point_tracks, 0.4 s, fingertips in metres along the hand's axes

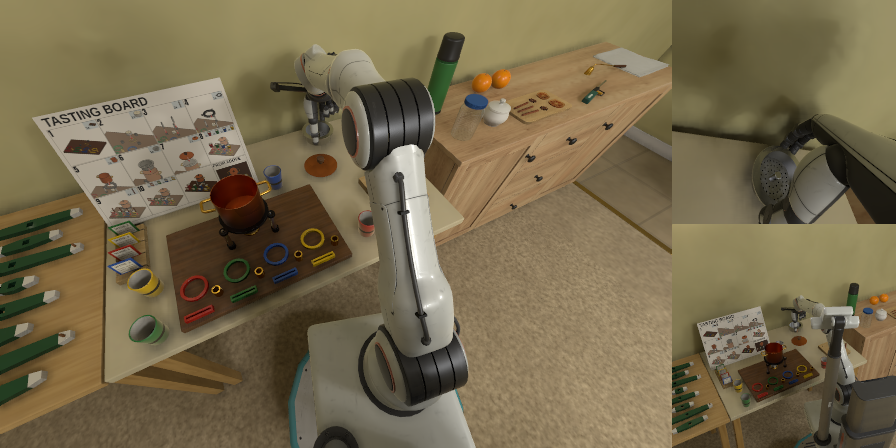R -66 -343 934, 0 57 82, 5 -82 57, 104, tips 22 4 177, 34 129 178, 9 130 178, -13 57 86, -30 57 78. Base. Camera 614, 0 -57 -82
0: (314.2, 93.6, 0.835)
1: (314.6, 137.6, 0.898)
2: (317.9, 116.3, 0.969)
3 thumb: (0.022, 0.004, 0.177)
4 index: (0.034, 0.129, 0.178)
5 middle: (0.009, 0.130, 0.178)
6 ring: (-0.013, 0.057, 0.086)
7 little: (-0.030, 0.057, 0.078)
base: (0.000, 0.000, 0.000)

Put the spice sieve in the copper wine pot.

0: (313.0, 85.5, 0.811)
1: (313.7, 130.0, 0.878)
2: (316.7, 111.1, 0.941)
3 thumb: (0.022, 0.014, 0.177)
4 index: (0.033, 0.123, 0.178)
5 middle: (0.009, 0.127, 0.178)
6 ring: (-0.014, 0.058, 0.081)
7 little: (-0.030, 0.059, 0.073)
